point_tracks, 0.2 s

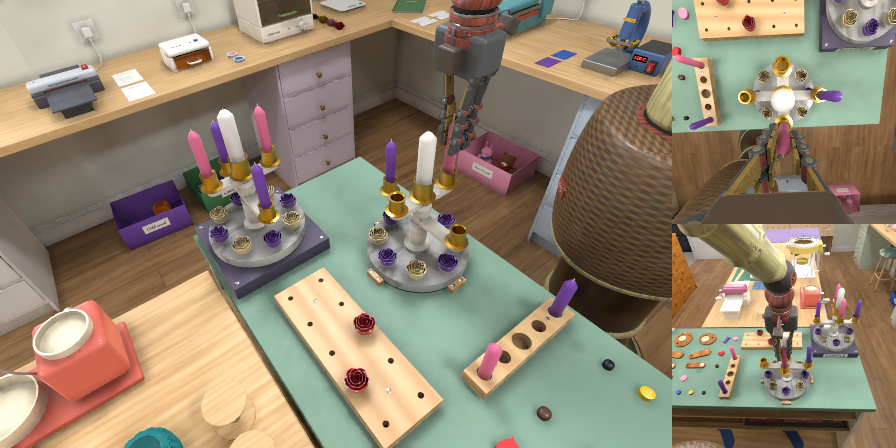R 202 -150 672, 7 71 70, -57 -55 61, 18. Camera 639, -7 -71 -70
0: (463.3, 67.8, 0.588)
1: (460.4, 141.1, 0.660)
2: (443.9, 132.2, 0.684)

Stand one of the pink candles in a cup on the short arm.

0: (461.9, 77.6, 0.599)
1: (457.4, 147.8, 0.674)
2: (444.4, 140.5, 0.692)
